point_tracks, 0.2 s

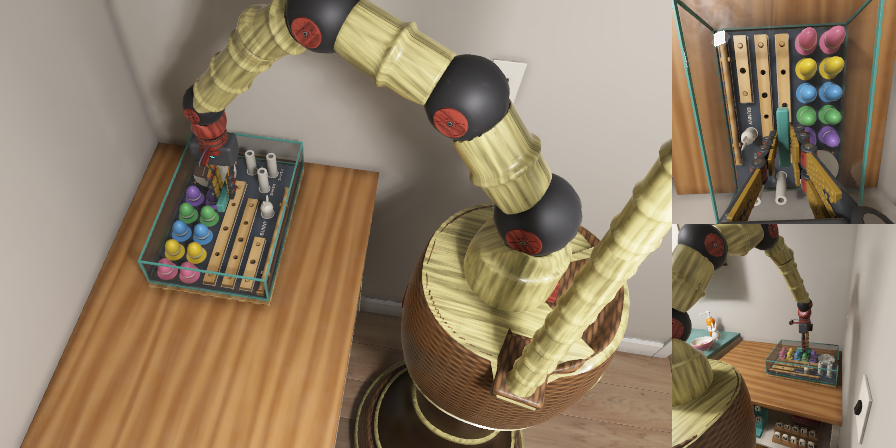R -260 -78 1374, -1 56 83, -99 -14 9, 18. Base. Camera 1236, 1 -56 -83
0: (215.8, 155.8, 1.275)
1: (231.7, 190.7, 1.373)
2: (216.1, 188.5, 1.376)
base: (0.000, 0.000, 0.000)

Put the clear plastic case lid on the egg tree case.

0: (216.4, 158.7, 1.282)
1: (228.4, 192.6, 1.380)
2: (220.2, 191.5, 1.382)
